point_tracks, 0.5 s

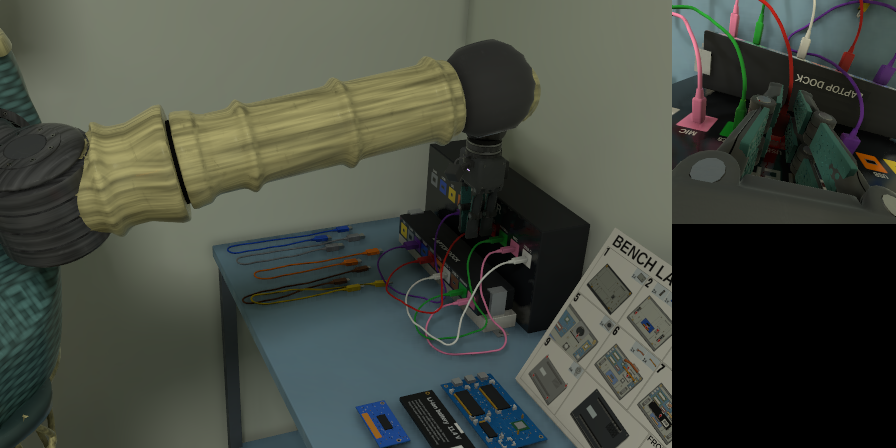R 264 1 1578, -2 89 45, -34 -43 84, 15. Base. Camera 862, 2 -89 -45
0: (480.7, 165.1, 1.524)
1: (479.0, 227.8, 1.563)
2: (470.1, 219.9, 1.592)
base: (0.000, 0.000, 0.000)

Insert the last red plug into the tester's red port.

0: (487.4, 164.2, 1.529)
1: (483.7, 224.9, 1.574)
2: (478.5, 220.4, 1.591)
